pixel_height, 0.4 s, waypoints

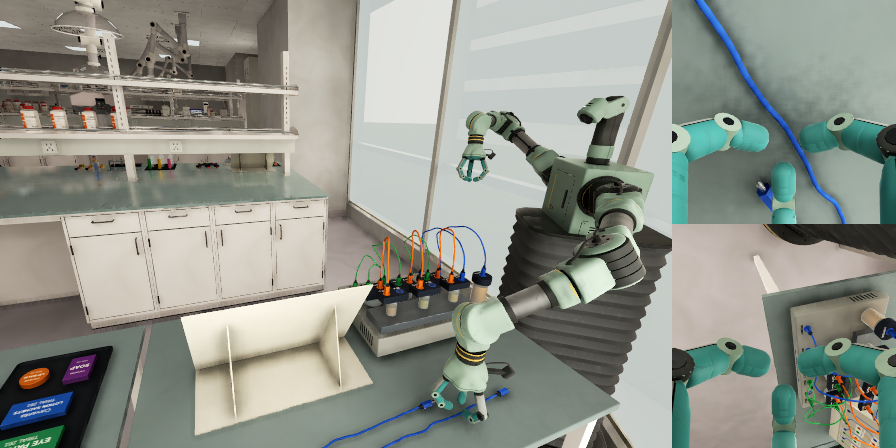R 560 258 1327, -7 97 -25, -26 -26 -93, 23, tips 0 -19 133, 17 10 133, -17 10 133. L 307 643 575, 0 100 0, 45 0 -90, 26, tips 0 21 132, 18 -10 133, -18 -11 133. Base. Camera 658, 1 33 94, 100 -4 0

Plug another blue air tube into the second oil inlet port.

R469180400500499500501t500500500i500500500m499500500 L456414000500500501501t500501500i501499499m500500500 B500499500
